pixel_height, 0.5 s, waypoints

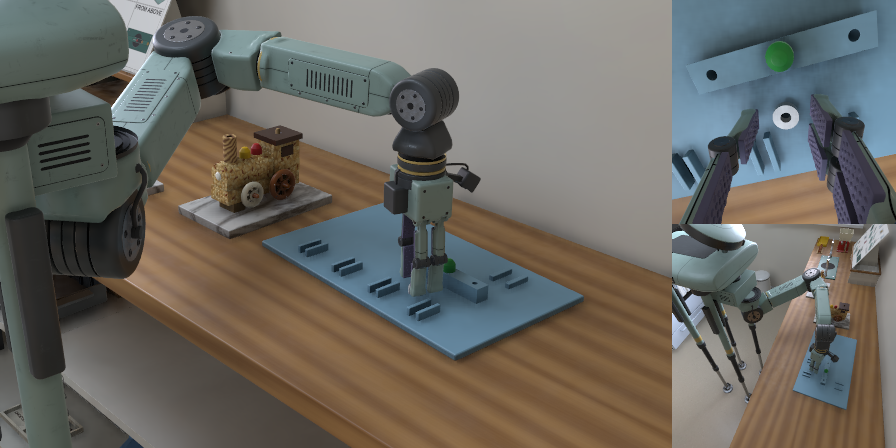R 114 593 1164, 0 100 0, 40 0 -92, 42. Base. Camera 632, 0 41 91, 100 -1 0

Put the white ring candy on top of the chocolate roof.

R417279029500500500500
